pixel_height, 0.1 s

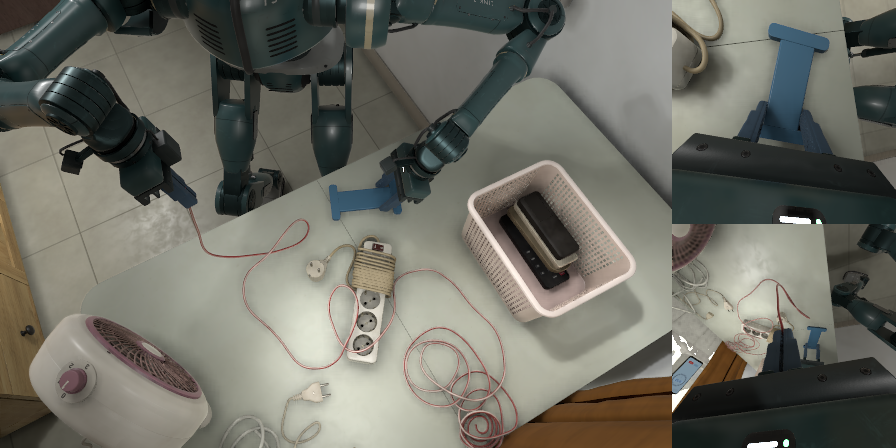R -231 625 316, 32 94 -11, -32 22 92, 2. L 93 896 455, -47 88 -6, -11 1 99, 46. Camera 911, -1 92 40, 100 1 0

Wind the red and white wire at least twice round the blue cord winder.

R186196288497496501498 L383194016500500500490
